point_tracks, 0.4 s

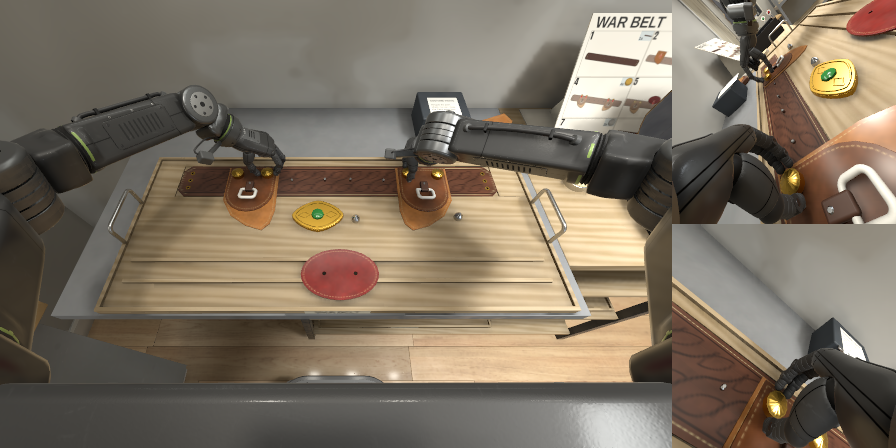R 169 -123 685, 0 56 83, 8 -83 56, 30, tips 13 19 104, 20 61 105, 5 60 105, -9 35 48, -18 34 44. L -161 -124 686, -1 49 87, -98 16 -10, 29, tips 13 -19 104, 20 -60 105, 6 -61 106, -8 -36 48, -18 -35 43. Base. Head 0 58. Camera 551, 0 -53 -85
0: (420.3, 127.3, 0.585)
1: (408.6, 178.0, 0.671)
2: (407.5, 162.5, 0.698)
3: (0.013, 0.019, 0.104)
4: (0.020, 0.061, 0.105)
5: (0.005, 0.060, 0.105)
6: (-0.009, 0.035, 0.048)
7: (-0.018, 0.034, 0.044)
10: (253.6, 130.2, 0.581)
11: (254.9, 171.3, 0.683)
12: (276.1, 168.3, 0.688)
13: (0.013, -0.019, 0.104)
14: (0.020, -0.060, 0.105)
15: (0.006, -0.061, 0.106)
16: (-0.008, -0.036, 0.048)
17: (-0.018, -0.035, 0.043)
base: (0.000, 0.000, 0.000)
head: (-0.002, 1.011)

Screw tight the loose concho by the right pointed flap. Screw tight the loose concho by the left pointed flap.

0: (420.5, 127.1, 0.585)
1: (416.8, 177.8, 0.671)
2: (400.3, 162.7, 0.698)
3: (0.013, 0.015, 0.104)
4: (0.020, 0.065, 0.105)
5: (0.005, 0.065, 0.105)
6: (-0.009, 0.033, 0.054)
7: (-0.018, 0.033, 0.047)
10: (252.9, 130.7, 0.580)
11: (256.1, 177.6, 0.674)
12: (274.6, 163.0, 0.695)
13: (0.013, -0.014, 0.104)
14: (0.020, -0.064, 0.105)
15: (0.006, -0.065, 0.105)
16: (-0.008, -0.033, 0.054)
17: (-0.018, -0.034, 0.048)
